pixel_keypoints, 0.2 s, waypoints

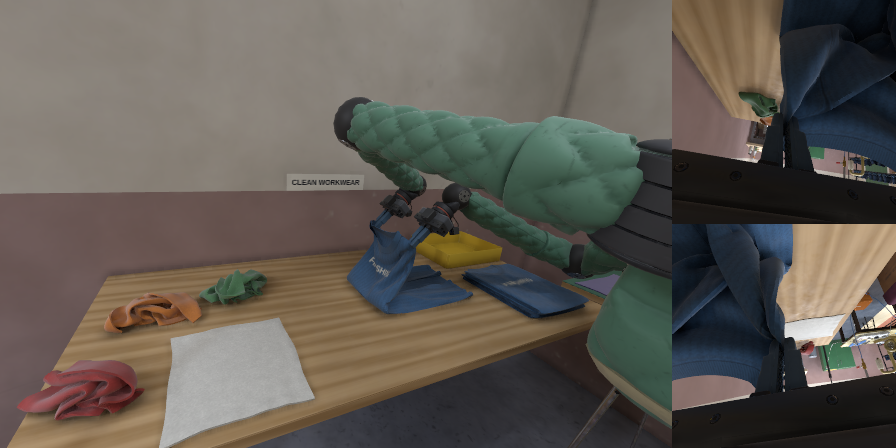R 239 60 938, -70 71 -9, 44 33 -83, 4. L 151 3 1112, -70 71 -10, 41 28 -87, 4. Base. Camera 531, 7 -96 -28

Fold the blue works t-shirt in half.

R614505544589543540592545549 L574482536555515542553513533 B500500500
